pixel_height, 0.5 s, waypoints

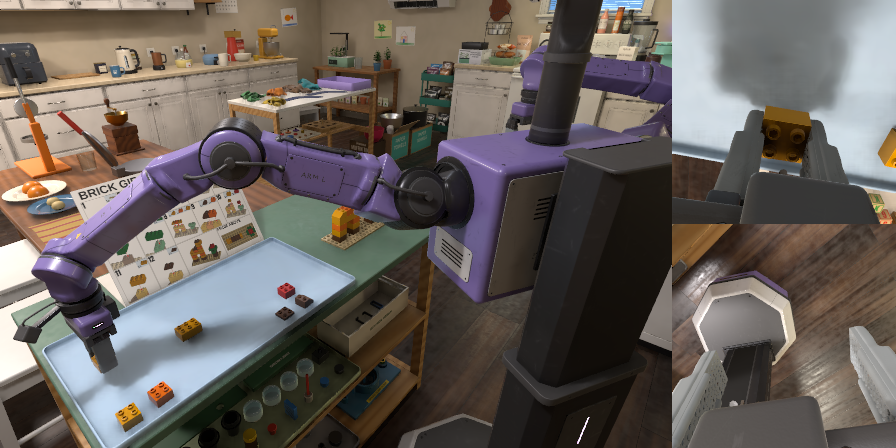R 501 327 1048, 0 100 0, 94 0 33, 94. L -442 561 547, 0 100 0, 77 1 -64, 31. Base. Camera 618, -1 46 89, 100 2 0

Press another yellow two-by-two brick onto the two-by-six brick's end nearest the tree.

R523148291500500500500 L197289095499501499491 B500500500
